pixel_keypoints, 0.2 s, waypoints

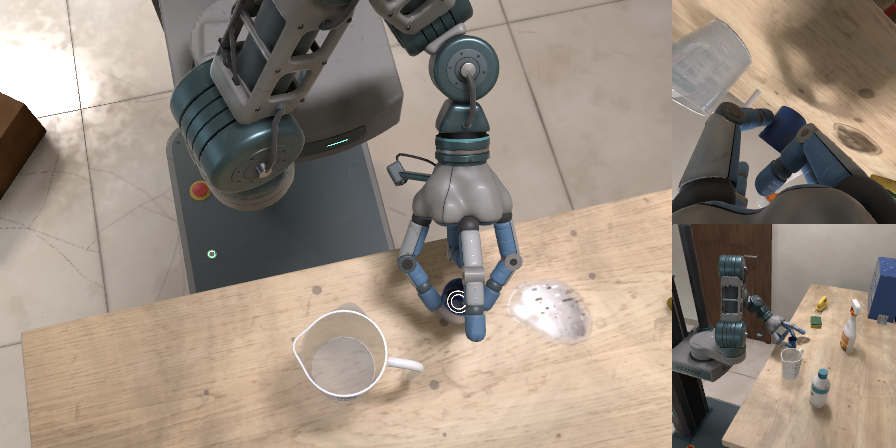R 146 83 888, 4 97 26, 100 -4 -1, 38, tips 0 -32 157, -24 0 99, 0 26 159, -93 0 158. Camera 940, -1 -33 -94

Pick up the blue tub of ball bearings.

R624461484610614483647610483t500510496i500500501m500486494r500500500
